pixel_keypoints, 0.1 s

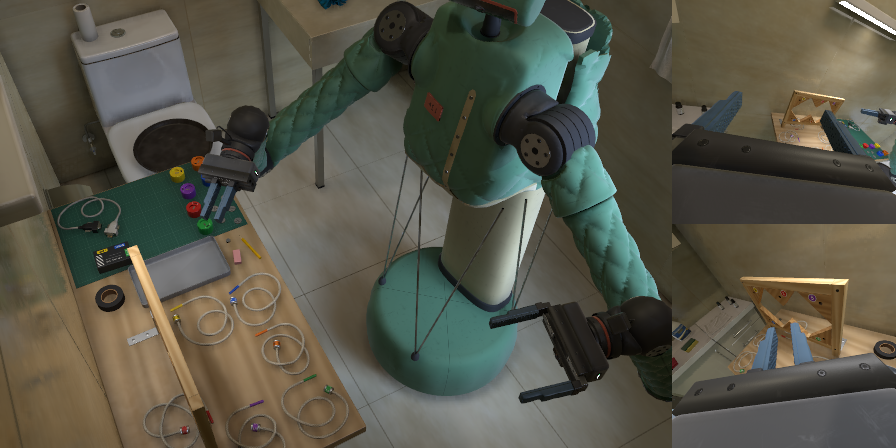R -245 -19 1356, -30 89 -34, -93 -20 30, 20. L 258 196 996, -97 21 -9, -22 -79 58, 110. Camera 1343, 0 -64 -77

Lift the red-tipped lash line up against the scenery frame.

R407444499391526504374518505 L751670500658640500691759500
